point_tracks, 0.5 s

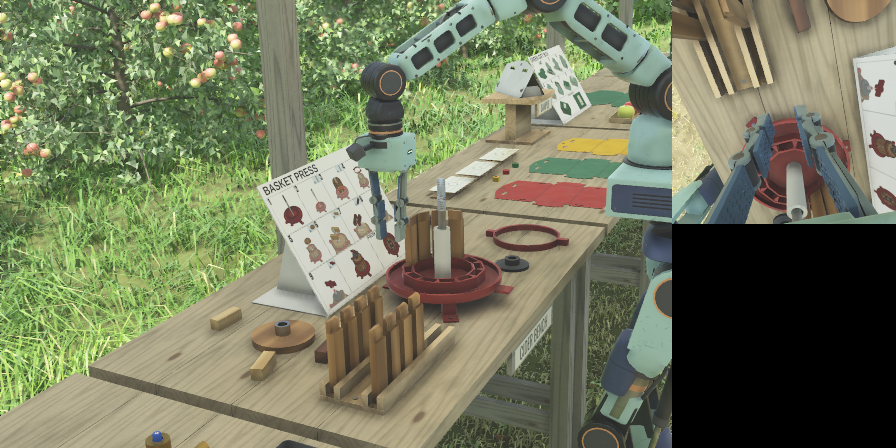R 104 9 1590, 7 95 30, -86 -10 51, 27. Base. Camera 1509, -6 -95 -31
0: (386.4, 166.2, 1.554)
1: (400.5, 228.8, 1.579)
2: (378.6, 226.2, 1.602)
base: (0.000, 0.000, 0.000)

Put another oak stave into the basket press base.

0: (369.3, 189.1, 1.439)
1: (384.2, 256.3, 1.463)
2: (360.8, 252.9, 1.487)
